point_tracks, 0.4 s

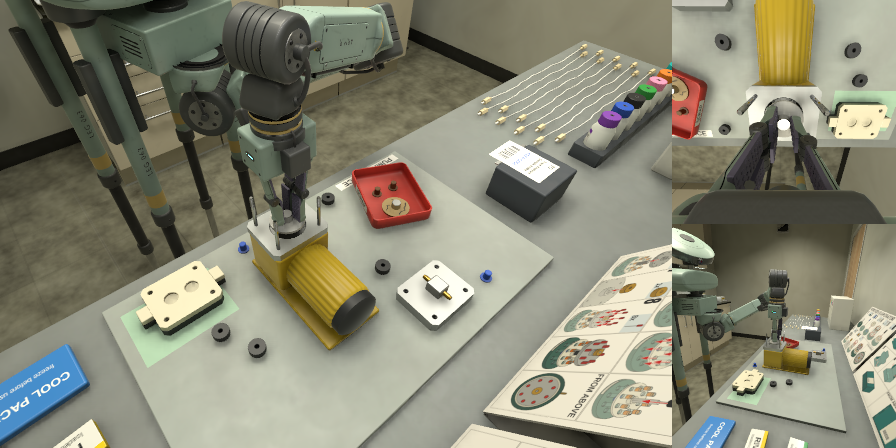R -75 -22 595, -2 67 74, -76 47 -44, 16. Base. Camera 574, 2 -67 -74
0: (277.7, 142.2, 0.506)
1: (294.4, 203.1, 0.603)
2: (274.8, 214.0, 0.587)
base: (0.000, 0.000, 0.000)

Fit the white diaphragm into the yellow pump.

0: (278.1, 147.5, 0.512)
1: (293.0, 207.9, 0.607)
2: (276.9, 216.9, 0.594)
